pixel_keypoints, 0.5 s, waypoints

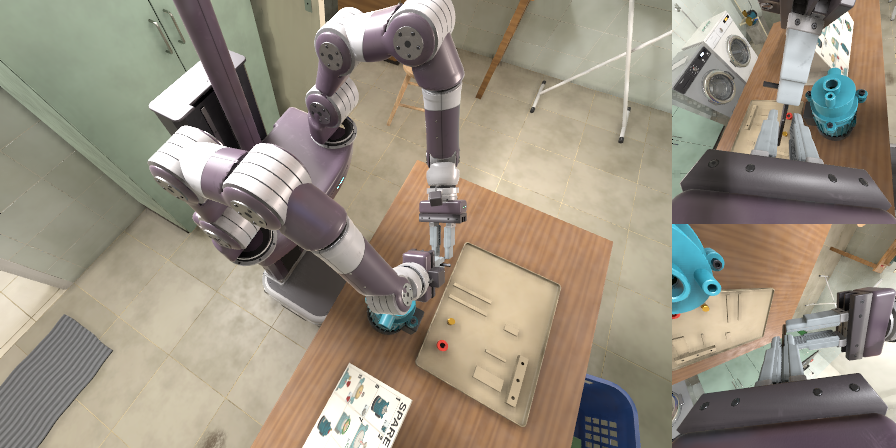R 228 89 687, 62 -13 77, -6 -99 -13, 5. L 251 67 715, 4 99 12, -78 -5 62, 20. Base. Camera 1004, -3 -45 -89

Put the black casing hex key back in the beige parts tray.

R577578500599563499599551500 L605473503596547503613550503 B500500500
